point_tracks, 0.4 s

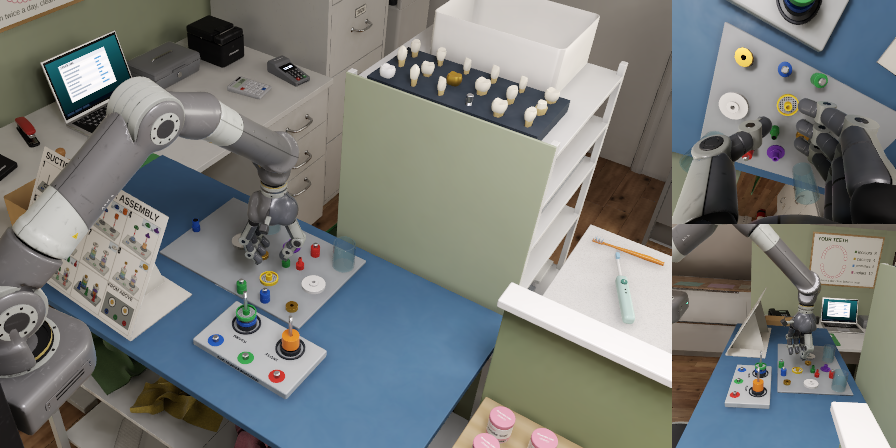R -149 62 1766, -7 77 63, -97 -18 13, 32, tips 0 -29 175, 30 27 178, 0 27 178, -30 27 178. Base. Camera 1274, 4 -78 -63
0: (272.5, 209.2, 1.691)
1: (282.5, 251.3, 1.763)
2: (261.1, 247.1, 1.770)
3: (0.000, -0.029, 0.175)
4: (0.030, 0.027, 0.178)
5: (0.000, 0.027, 0.178)
6: (-0.030, 0.027, 0.178)
base: (0.000, 0.000, 0.000)

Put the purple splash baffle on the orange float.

0: (284.9, 185.0, 1.756)
1: (295.6, 224.9, 1.832)
2: (273.9, 224.1, 1.831)
5: (0.000, 0.027, 0.177)
